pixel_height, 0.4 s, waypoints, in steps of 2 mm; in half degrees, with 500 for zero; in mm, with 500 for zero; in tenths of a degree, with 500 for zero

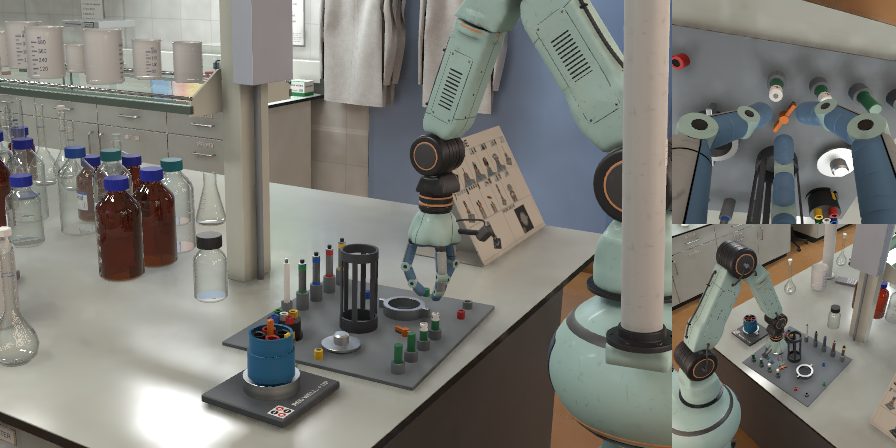R 178 540 1481, 0 100 -1, -76 -1 -65, 24, tips 0 -20 146, 18 10 146, -18 10 146. Base. Camera 1446, 0 27 96, 100 -1 0

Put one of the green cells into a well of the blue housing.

R435300441501500500500i500500500m500500500 B500500500
